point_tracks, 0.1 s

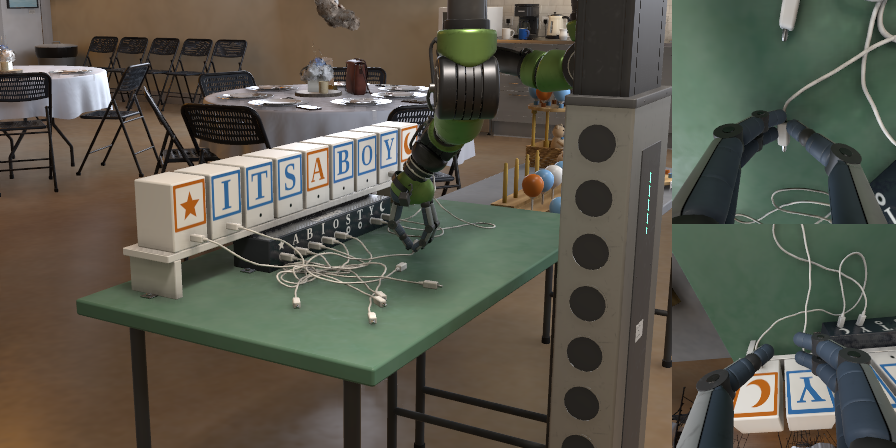R 260 -198 2226, -21 91 36, -53 20 -82, 22, tips 0 -20 145, 12 19 146, -12 19 146. L 161 38 1943, 6 95 29, -93 -5 37, 3, tips 0 11 145, 12 -6 146, -12 -12 147. Base. Camera 1328, -1 -97 -24
0: (458.6, 90.2, 2.183)
1: (449.1, 137.9, 2.244)
2: (441.4, 140.1, 2.209)
3: (0.000, -0.020, 0.145)
4: (0.012, 0.019, 0.146)
5: (-0.012, 0.019, 0.146)
10: (411.1, 185.3, 1.908)
11: (408.0, 241.3, 1.947)
12: (418.8, 242.0, 1.939)
13: (0.000, 0.011, 0.145)
14: (0.012, -0.006, 0.146)
15: (-0.012, -0.012, 0.147)
base: (0.000, 0.000, 0.000)

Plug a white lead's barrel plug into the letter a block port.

0: (458.6, 90.2, 2.183)
1: (449.2, 137.9, 2.244)
2: (441.4, 140.1, 2.210)
4: (0.012, 0.019, 0.147)
10: (411.0, 190.5, 1.910)
11: (408.5, 246.3, 1.949)
12: (417.8, 246.9, 1.941)
13: (0.000, 0.003, 0.142)
14: (0.012, -0.001, 0.144)
15: (-0.012, -0.005, 0.145)
